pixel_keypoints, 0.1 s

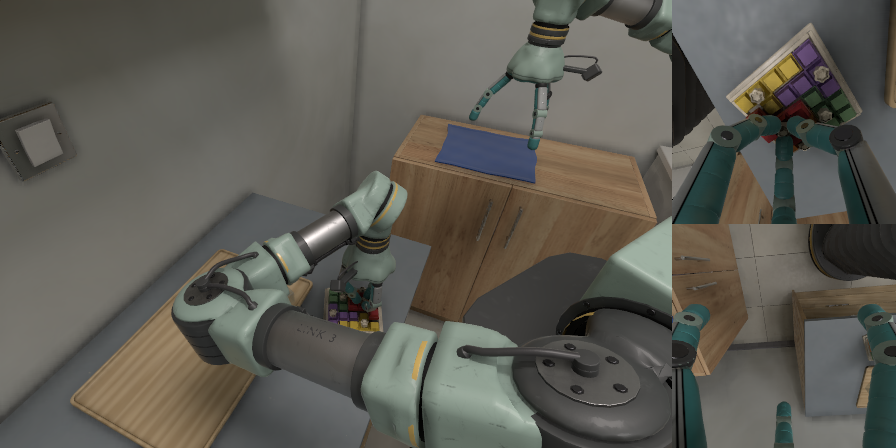R 360 -202 749, -3 77 64, -85 31 -42, 142, tips 0 -82 147, 71 41 147, -71 41 147. L 55 146 733, -4 77 64, -99 -14 10, 9, tips 0 12 147, 11 -6 147, -12 -6 147. Base. Camera 1453, 3 -77 -64

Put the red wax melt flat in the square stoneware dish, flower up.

R700255500702337500650361500 L532550508521613507531615508t500494497i494505497m507503496 B500500500
